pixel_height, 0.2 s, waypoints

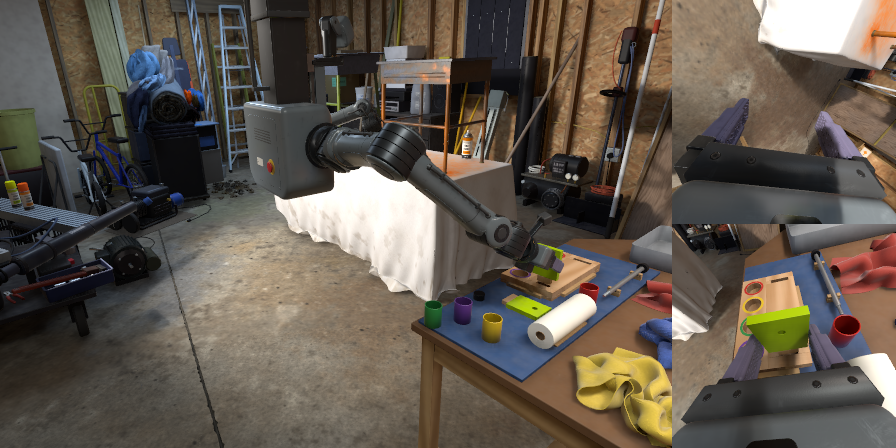R 528 507 1015, 68 53 51, 60 0 -80, 65. L 244 418 1943, 48 81 34, 62 -59 52, 94. Base. Camera 613, -1 35 94, 100 4 0

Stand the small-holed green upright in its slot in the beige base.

R543265094500500499490 L392158195 B500500500
